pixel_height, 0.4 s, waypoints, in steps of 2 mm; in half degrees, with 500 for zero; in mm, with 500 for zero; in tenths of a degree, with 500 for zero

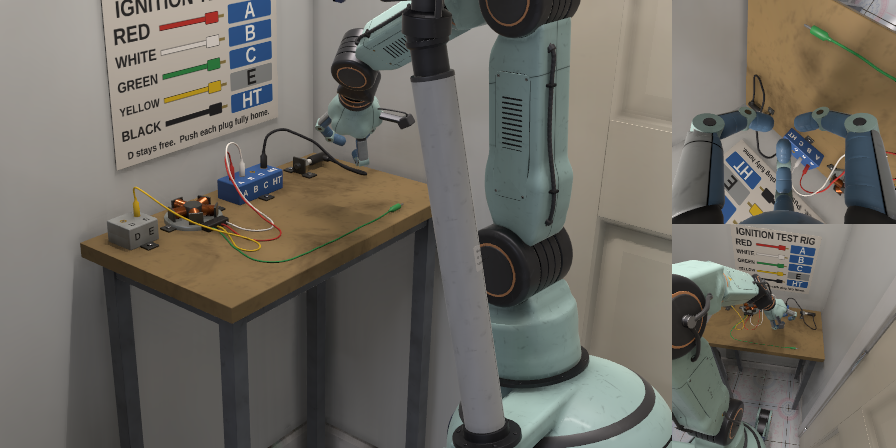R 35 554 1634, -1 78 62, -70 44 -56, 26, tips 0 -21 133, 18 10 132, -19 11 132. Base. Camera 1480, 0 40 92, 100 -1 0

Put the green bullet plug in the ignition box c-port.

R381171442480503457501i501500500m499500500 B500500500
